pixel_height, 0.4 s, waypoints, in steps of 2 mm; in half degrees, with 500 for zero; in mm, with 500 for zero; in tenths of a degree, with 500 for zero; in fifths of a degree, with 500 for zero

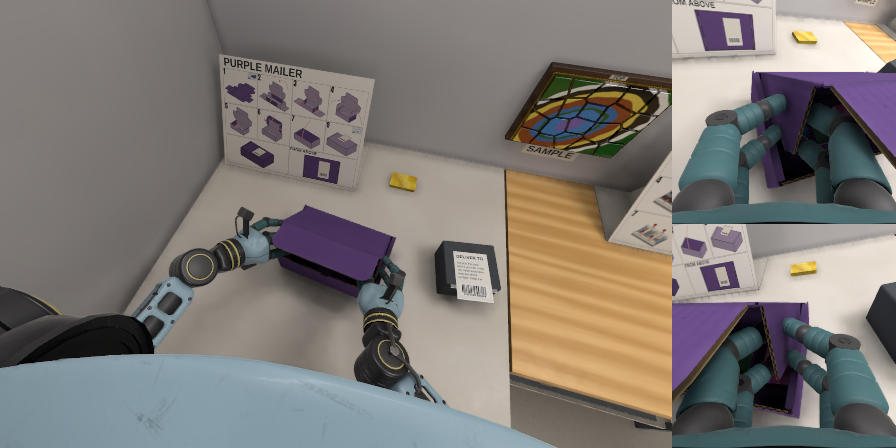R 94 585 249, 11 40 91, 96 18 -20, 0, tips 19 -7 130, 19 5 129, -19 9 131, -19 -4 131. L -110 587 336, 65 46 61, 75 -24 -62, 0, tips 18 8 131, 19 -5 128, -19 -9 132, -19 5 131. Base. Head 13 59. Camera 1516, 0 86 52, 100 0 0

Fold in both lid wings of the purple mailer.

R378266462498499500500t500528482i500467474m500459468r500538464 L286232465497507506513t500509500i500488502m500492500r500512500 B500500500
